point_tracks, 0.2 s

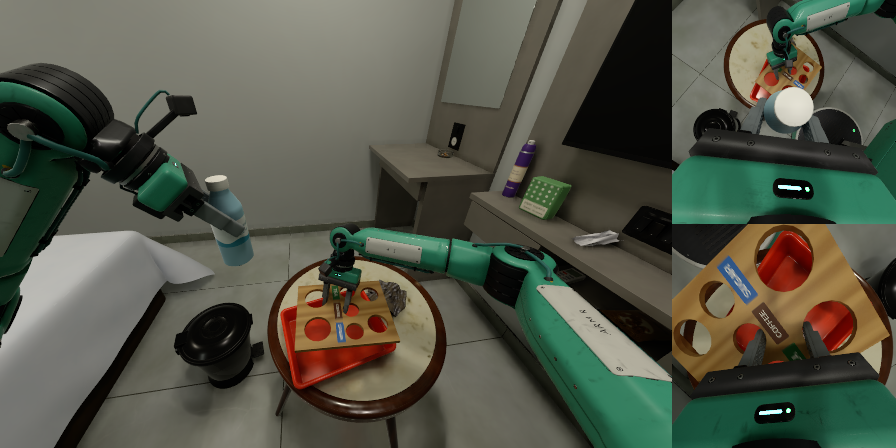R -2 237 656, -14 96 23, -93 -20 30, 54. L -175 -6 369, 49 50 71, 57 43 -70, 51. Base. Head 0 32. Camera 1180, 0 -85 -53
0: (340.4, 266.2, 0.629)
1: (346.4, 307.9, 0.645)
2: (322.9, 300.0, 0.667)
10: (150.2, 170.6, 0.284)
11: (234.4, 228.8, 0.345)
12: (223.9, 210.7, 0.394)
base: (0.000, 0.000, 0.000)
head: (-0.001, 0.551)

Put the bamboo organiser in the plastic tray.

0: (333.1, 270.5, 0.654)
1: (340.0, 309.3, 0.674)
2: (319.4, 305.1, 0.685)
10: (149.7, 170.3, 0.283)
11: (233.3, 227.2, 0.348)
12: (224.3, 211.5, 0.390)
